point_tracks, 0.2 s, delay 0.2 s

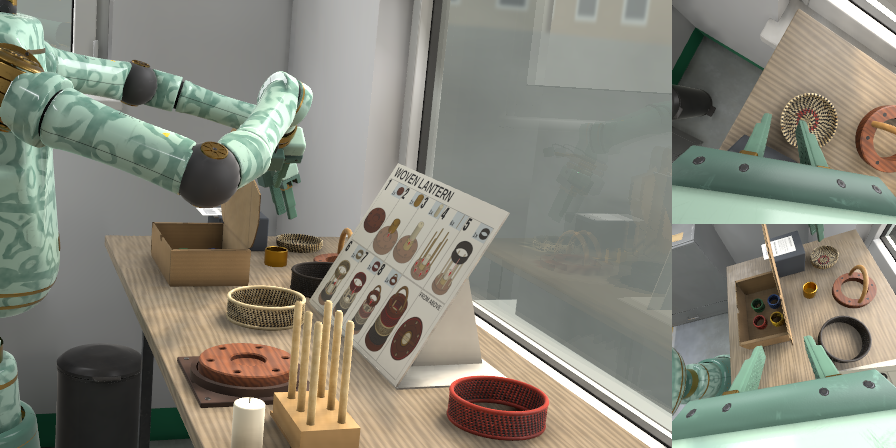R -137 -81 1835, -26 59 76, 95 1 31, 55. L -112 -29 2298, 19 90 40, 59 22 -78, 35. Base. Camera 535, 8 -97 -21
0: (272.4, 134.0, 1.743)
1: (238.0, 177.5, 1.823)
2: (278.7, 178.5, 1.847)
10: (273.5, 160.7, 2.250)
11: (291.9, 212.5, 2.277)
12: (278.4, 207.3, 2.320)
base: (0.000, 0.000, 0.000)

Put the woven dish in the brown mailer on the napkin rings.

0: (277.2, 138.7, 1.736)
1: (242.4, 182.0, 1.817)
2: (283.2, 182.6, 1.840)
10: (273.3, 161.0, 2.251)
11: (291.6, 212.8, 2.278)
12: (278.2, 207.6, 2.321)
